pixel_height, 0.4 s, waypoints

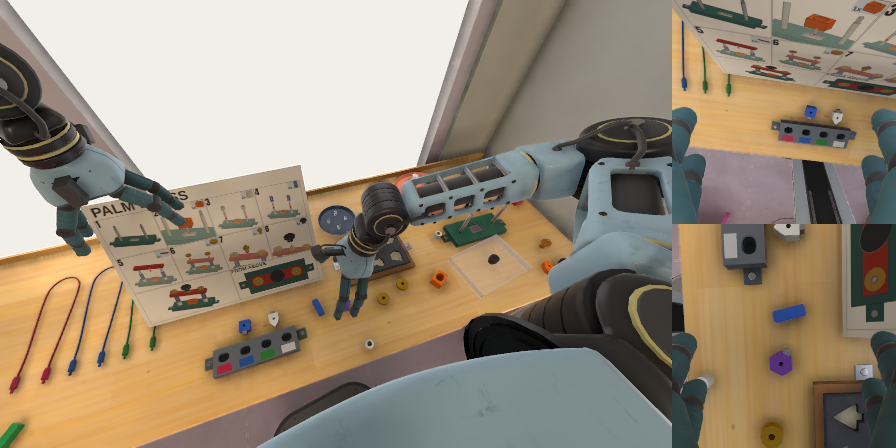R 4 508 234, -33 94 -12, -28 3 96, 112, tips 19 -66 131, 19 66 131, -19 66 131, -19 -66 131. L -319 315 244, 0 100 0, 91 0 42, 112, tips 19 66 131, 19 -66 131, -19 -66 131, -19 66 131. Base. Head -25 52. Camera 633, 0 79 61, 100 0 0

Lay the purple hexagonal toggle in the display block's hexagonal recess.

R336285123503489501500t500500500i500500500r500500500 L131224318500500500500 B500500500
